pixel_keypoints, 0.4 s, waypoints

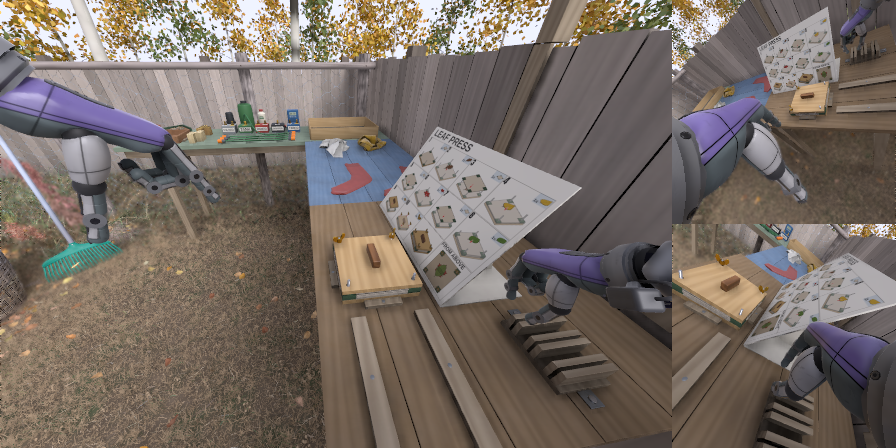R 302 130 363, -1 82 58, -7 -58 81, 16, tips 15 25 124, 15 68 126, 6 44 74, -10 40 66. L -207 -15 268, 1 82 57, -69 42 -59, 72, tips 15 13 123, 15 -106 124, 6 -44 74, -10 -40 66. Base. Head 0 35. Camera 411, 0 -82 -57

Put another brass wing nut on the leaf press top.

R807543589762633573745606568t499500500i500500500m500500500r500500500 L267308500275505494369458505t500500500i500500500m500500500r500500500 B500500500 E500500
